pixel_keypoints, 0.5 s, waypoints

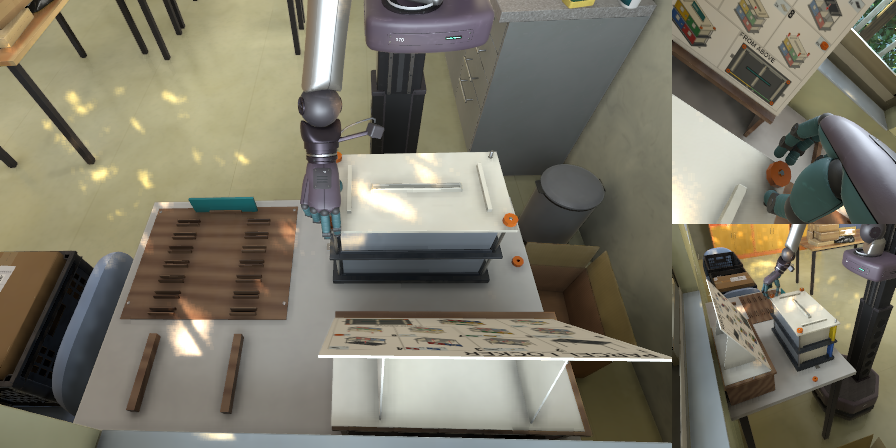R -6 -6 817, 6 57 82, -3 82 -57, 37, tips 15 21 124, 24 73 126, 6 73 125, -10 41 59, -22 40 54. Base. Camera 917, -6 -57 -82

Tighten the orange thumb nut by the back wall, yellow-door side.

R493430481497474481499503484t500501500i500500499m500500500r500499506l500499505 B500500500
